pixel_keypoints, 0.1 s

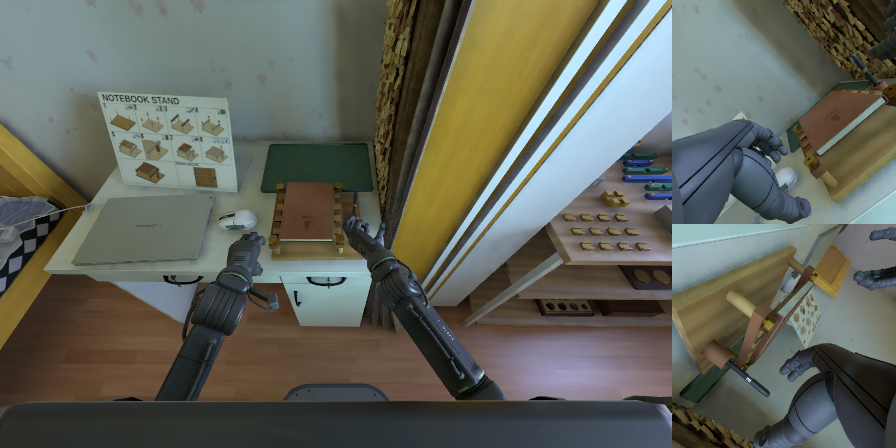R 79 -1 686, 26 -70 66, -97 -20 17, 65, tips 13 0 105, 20 78 105, 6 78 105, -9 34 56, -18 33 50. L -179 77 632, 0 17 99, 0 99 -17, 52, tips 13 -7 105, 17 -72 105, 3 -72 105, -11 -72 102, -23 -74 92. Base. Head 0 54. Camera 1455, 0 -58 -81

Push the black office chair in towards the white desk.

R527554443552519480524498465t500500500i500499500m500500500l500500500 L407542500423568501425526499i500500500m500501500r500500500 E499500
